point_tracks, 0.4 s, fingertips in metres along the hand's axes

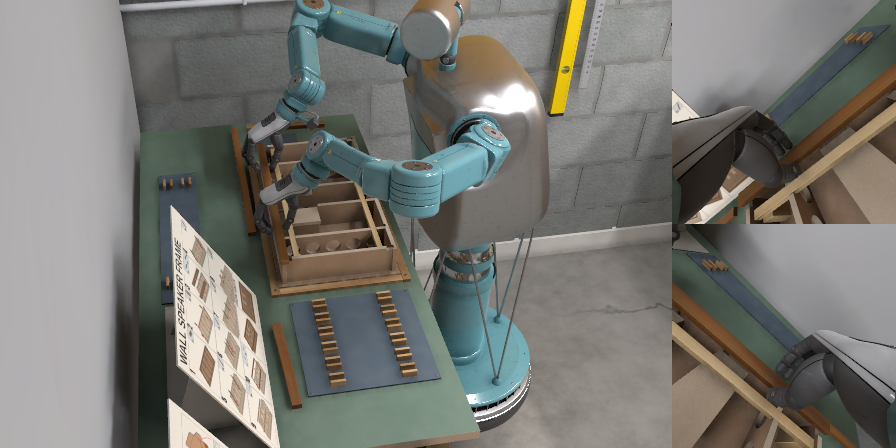R -176 -147 2018, -4 80 60, -98 9 -19, 25, tips 15 26 125, 21 66 125, 4 67 125. L -130 3 1825, -4 80 60, 98 -9 18, 24, tips 15 -27 124, 21 -66 125, 4 -66 125. Base. Camera 1197, 1 -79 -61
0: (262.6, 120.6, 1.946)
1: (272.4, 162.6, 2.022)
2: (254.1, 164.0, 2.013)
3 thumb: (0.015, 0.026, 0.125)
4 index: (0.021, 0.066, 0.125)
5 middle: (0.004, 0.067, 0.125)
10: (276.1, 179.4, 1.753)
11: (286.0, 223.3, 1.829)
12: (266.5, 225.1, 1.821)
13 thumb: (0.015, -0.027, 0.124)
14 index: (0.021, -0.066, 0.125)
15 middle: (0.004, -0.066, 0.125)
base: (0.000, 0.000, 0.000)

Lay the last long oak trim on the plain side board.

0: (250.8, 101.2, 1.973)
1: (263.7, 142.7, 2.049)
2: (244.8, 144.9, 2.042)
3 thumb: (0.015, 0.025, 0.125)
4 index: (0.021, 0.067, 0.125)
5 middle: (0.004, 0.068, 0.125)
10: (260.6, 153.2, 1.763)
11: (275.1, 196.9, 1.840)
12: (254.3, 199.6, 1.834)
13 thumb: (0.015, -0.025, 0.124)
14 index: (0.021, -0.068, 0.125)
15 middle: (0.004, -0.067, 0.125)
